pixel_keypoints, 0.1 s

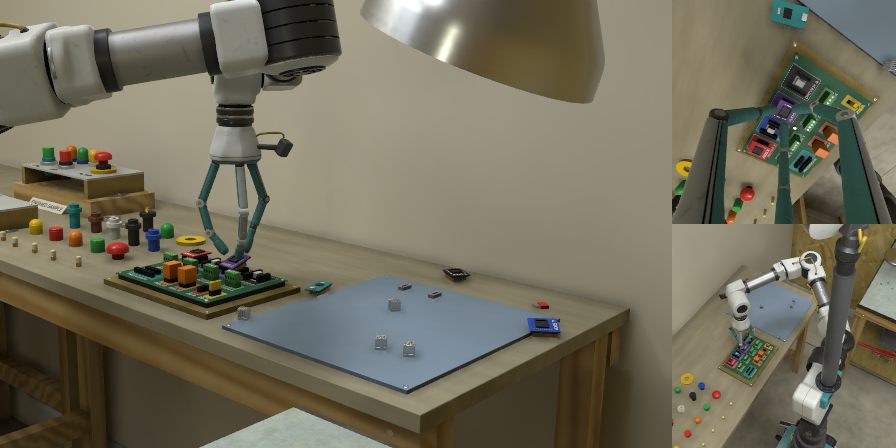R -164 40 1463, -2 97 22, -67 15 -73, 27, tips 0 -19 199, 18 10 199, -17 10 200. Base. Camera 418, 2 -98 -22

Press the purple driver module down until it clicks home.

R399427500405533493395536507t500509496i488493494m512493494 B500500500
